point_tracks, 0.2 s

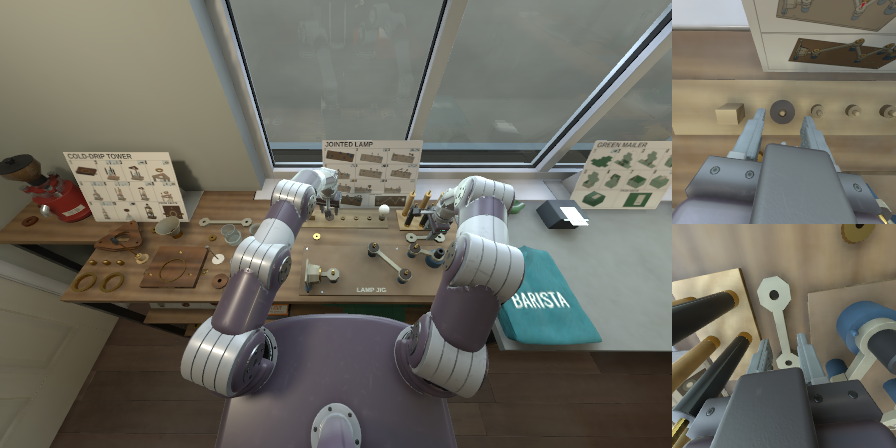R 380 37 914, 1 51 86, 2 86 -51, 36. L -28 -59 969, 2 44 90, 98 15 -10, 50. Base. Head 0 54. Camera 821, 0 -58 -81
0: (439.6, 216.4, 0.811)
1: (426.5, 226.0, 0.928)
2: (429.6, 238.1, 0.900)
10: (327.1, 193.9, 0.861)
11: (336.5, 210.6, 0.965)
12: (320.6, 208.2, 0.972)
base: (0.000, 0.000, 0.000)
head: (-0.001, 0.948)

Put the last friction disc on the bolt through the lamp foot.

0: (439.4, 216.2, 0.810)
1: (426.3, 225.9, 0.928)
2: (429.4, 238.0, 0.900)
10: (326.8, 194.1, 0.861)
11: (336.2, 210.8, 0.965)
12: (320.3, 208.4, 0.972)
